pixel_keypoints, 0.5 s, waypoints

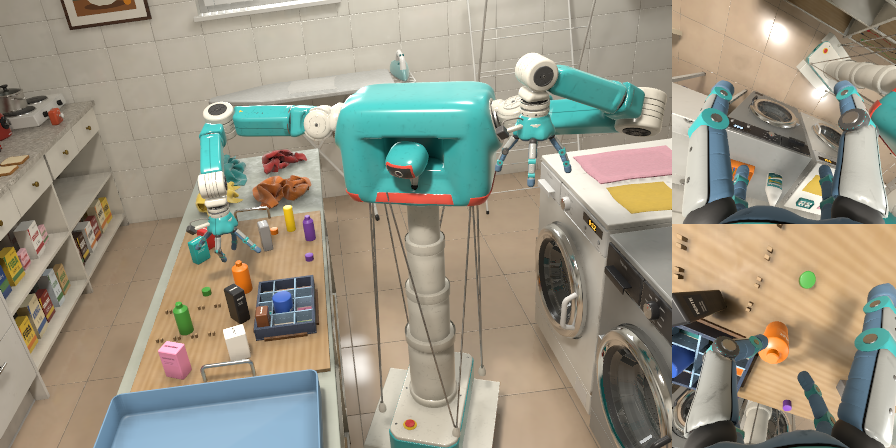R -309 81 1727, 12 88 47, 27 -48 83, 50, tips 0 -32 123, 96 0 108, 0 32 123, -95 0 110. L 436 -125 1329, 12 87 48, -94 -5 33, 126, tips 0 73 123, 73 0 123, 0 -73 123, -73 0 123. Base. Camera 996, -12 -87 -47

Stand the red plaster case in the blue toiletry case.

R365450592367507594380494584t500500500i500500500m500500500r498500498 L696338500660414500729416500 B500500500
